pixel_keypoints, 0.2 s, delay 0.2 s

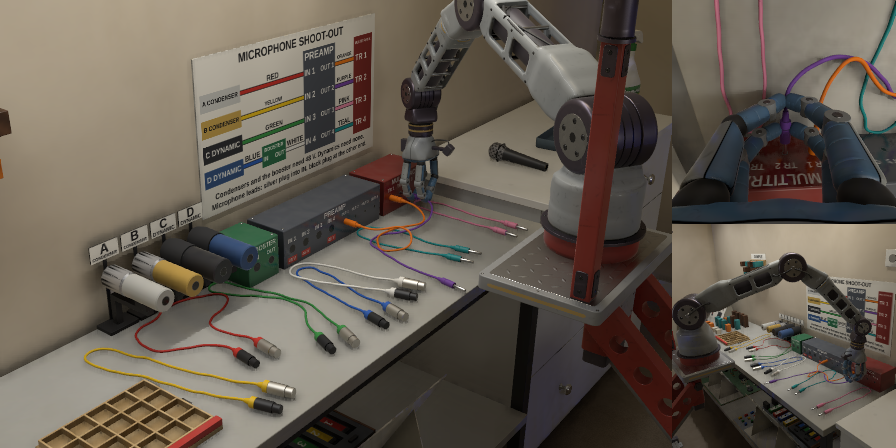R 207 -72 2149, 3 95 32, -59 27 -76, 0, tips 19 -4 147, 18 8 147, -18 13 146, -18 -10 146. Base. Camera 866, 0 -91 -41

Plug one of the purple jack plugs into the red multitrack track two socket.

R581384501583453501579456501t500521489i500471484m500474487r500524488
